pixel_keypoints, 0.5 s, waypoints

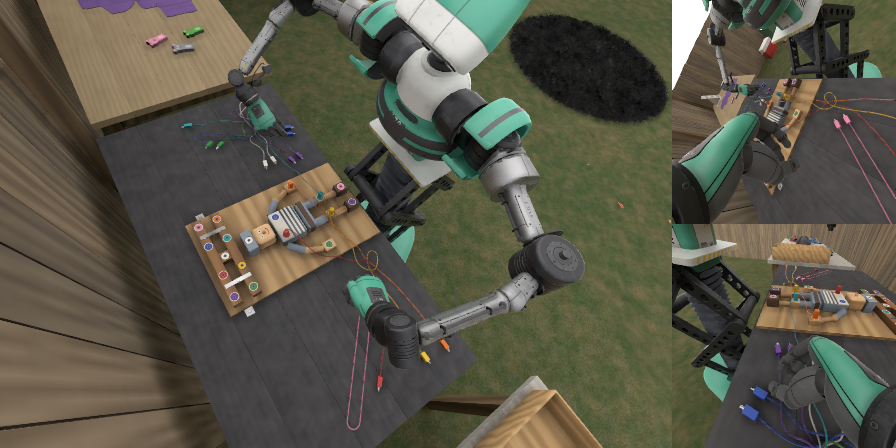R -191 -332 1155, 40 26 88, 34 85 -40, 9, tips 21 31 124, 21 64 126, 5 45 116, -9 33 67, -20 34 60. L 51 176 717, -32 44 84, 4 89 -46, 9, tips 21 -30 124, 21 -63 125, 5 -44 116, -9 -33 67, -20 -34 60. Base. Camera 928, 12 -46 -88

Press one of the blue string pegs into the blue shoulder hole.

R420328528443350521444362517t500500500i500500500m500500500r500500500l501500500 L546594501522629498521605503t500500500i500500500m500500500r500500501l501500500
